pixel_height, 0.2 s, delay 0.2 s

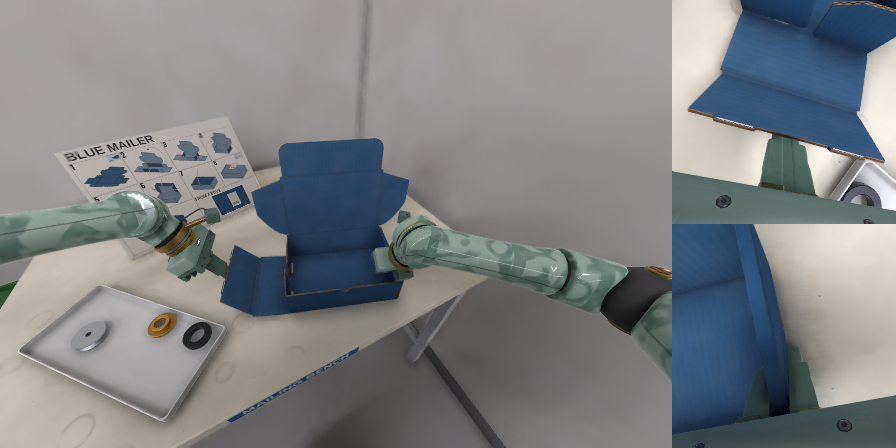R 133 470 354, -5 91 42, 99 -1 14, 9. L -252 436 313, 45 89 5, 20 -4 -98, 0. Base. Head 0 42. Camera 496, 0 67 74, 100 0 0

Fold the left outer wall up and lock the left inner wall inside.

R386270015499501500495 L242278030503500481501 B500500500
